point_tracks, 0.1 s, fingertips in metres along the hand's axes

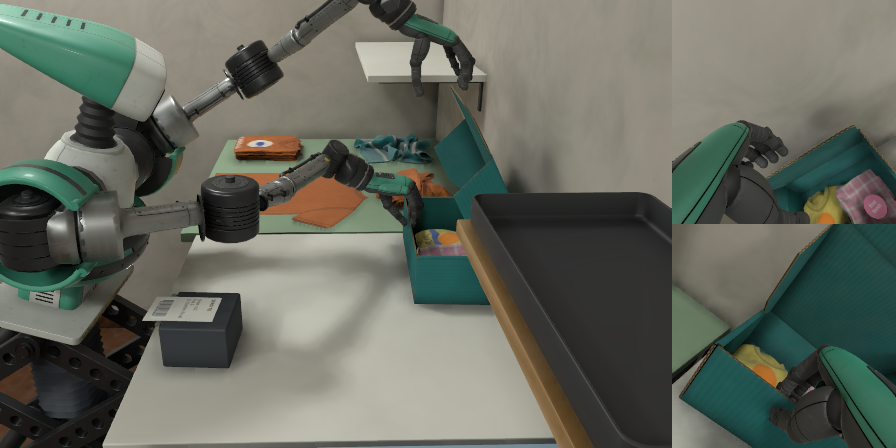R 158 -12 1371, 37 85 39, 93 -36 -11, 0, tips 16 37 124, 22 51 125, 5 51 124, -13 50 121, -29 53 109. L 194 -254 1154, 15 90 41, -99 15 3, 66, tips 15 -6 125, 21 -87 126, 4 -87 125, -12 -88 122, -27 -88 110. Base. Camera 1418, 0 -92 -40
0: (389.1, 169.4, 1.324)
1: (403.2, 219.2, 1.372)
2: (411.8, 216.0, 1.370)
3 thumb: (0.016, 0.037, 0.124)
4 index: (0.022, 0.051, 0.125)
5 middle: (0.005, 0.051, 0.124)
6 ring: (-0.013, 0.050, 0.121)
7 little: (-0.029, 0.053, 0.109)
10: (435.1, 17.3, 1.104)
11: (417.5, 88.4, 1.155)
12: (463.7, 81.1, 1.152)
13 thumb: (0.015, -0.006, 0.125)
14 index: (0.021, -0.087, 0.126)
15 middle: (0.004, -0.087, 0.125)
16 ring: (-0.012, -0.088, 0.122)
17 little: (-0.027, -0.088, 0.110)
base: (0.000, 0.000, 0.000)

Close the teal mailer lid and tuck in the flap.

0: (389.9, 169.8, 1.320)
1: (404.3, 219.6, 1.368)
2: (412.9, 216.2, 1.366)
3 thumb: (0.017, 0.054, 0.118)
4 index: (0.020, 0.044, 0.122)
5 middle: (0.005, 0.048, 0.123)
6 ring: (-0.012, 0.049, 0.121)
7 little: (-0.027, 0.051, 0.109)
10: (433.8, 10.9, 1.101)
11: (421.0, 83.1, 1.154)
12: (467.5, 73.1, 1.143)
13 thumb: (0.015, -0.007, 0.125)
14 index: (0.021, -0.088, 0.126)
15 middle: (0.004, -0.088, 0.125)
17 little: (-0.028, -0.089, 0.109)
